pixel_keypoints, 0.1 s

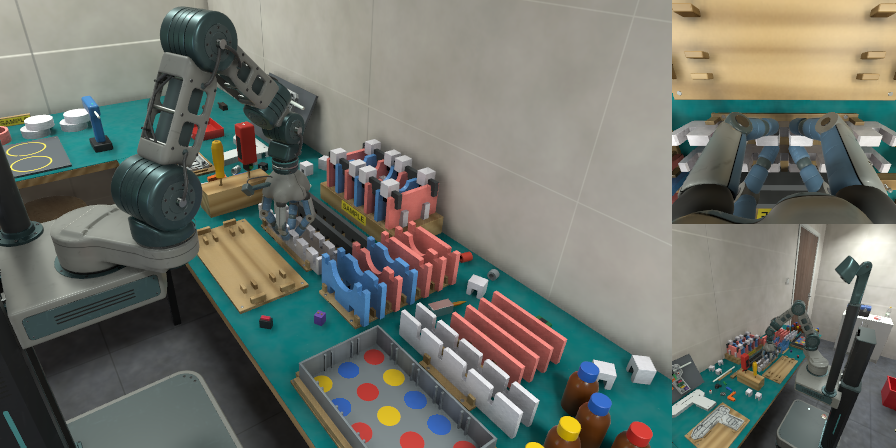R -115 11 1212, -1 85 52, 19 -51 84, 27, tips 0 -23 158, 23 0 158, 0 23 158, -23 0 158. Base. Camera 699, 1 -85 -53

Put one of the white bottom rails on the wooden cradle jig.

R450440500450510506454501495t500502498i495500497m500495497r505500497 B500500500
